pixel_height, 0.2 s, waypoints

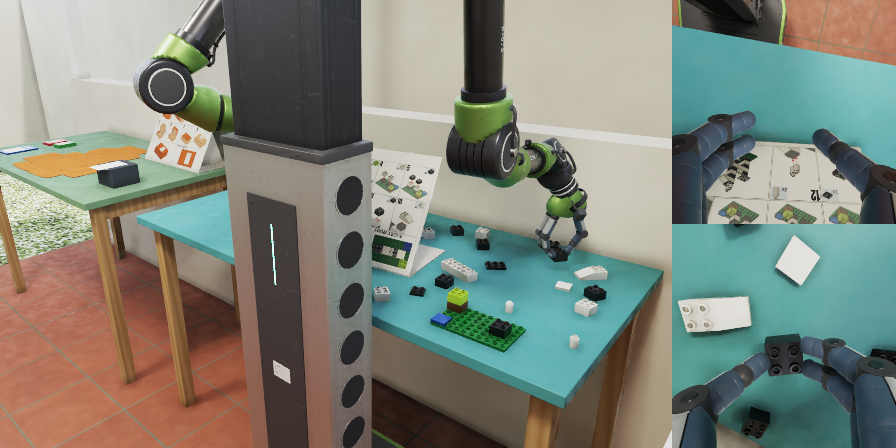R 521 522 1184, -3 100 -1, -99 -4 -10, 25, tips 0 -21 144, 12 22 146, -12 21 146. L -102 444 1257, -1 100 0, -78 0 62, 50, tips 0 34 145, 12 -33 146, -12 -33 146. Base. Camera 581, -1 35 94, 100 2 0

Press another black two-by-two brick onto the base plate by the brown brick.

R551253050501490501485t500529485i500475490m500475489 L298213137500500500501t500500500i500500500m500500500 B500500500
